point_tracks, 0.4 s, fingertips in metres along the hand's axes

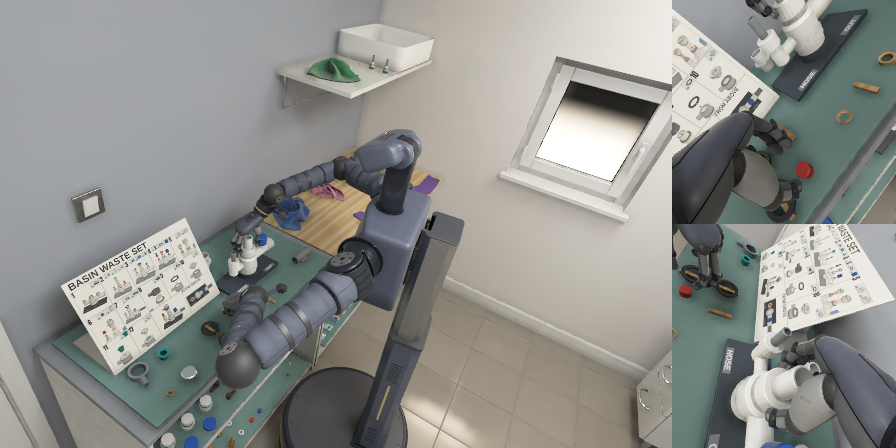R -323 84 1515, -14 81 57, -81 24 -54, 46, tips 14 16 124, 24 77 125, 6 76 125, -10 40 59, -21 40 54. L -307 305 1343, -15 81 57, 60 53 -59, 39, tips 15 -20 124, 24 -74 125, 6 -74 126, -10 -40 66, -21 -39 59. Base. Camera 1131, 14 -81 -57
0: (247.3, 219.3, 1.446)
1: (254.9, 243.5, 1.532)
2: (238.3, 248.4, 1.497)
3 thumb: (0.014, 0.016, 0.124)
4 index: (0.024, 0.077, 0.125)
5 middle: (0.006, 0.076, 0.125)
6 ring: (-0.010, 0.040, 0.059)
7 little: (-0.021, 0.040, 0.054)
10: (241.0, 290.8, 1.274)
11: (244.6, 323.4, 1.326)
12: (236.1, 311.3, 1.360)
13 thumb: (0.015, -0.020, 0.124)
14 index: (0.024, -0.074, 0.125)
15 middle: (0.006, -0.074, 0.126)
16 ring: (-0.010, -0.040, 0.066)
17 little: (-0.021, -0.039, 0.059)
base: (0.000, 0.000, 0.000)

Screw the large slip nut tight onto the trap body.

0: (247.5, 219.6, 1.445)
1: (253.6, 247.6, 1.513)
2: (239.8, 245.2, 1.513)
3 thumb: (0.017, 0.033, 0.121)
4 index: (0.023, 0.068, 0.124)
5 middle: (0.006, 0.069, 0.123)
6 ring: (-0.010, 0.042, 0.057)
7 little: (-0.021, 0.041, 0.051)
10: (241.0, 290.8, 1.274)
11: (244.6, 323.4, 1.325)
12: (236.1, 311.2, 1.360)
14 index: (0.024, -0.073, 0.125)
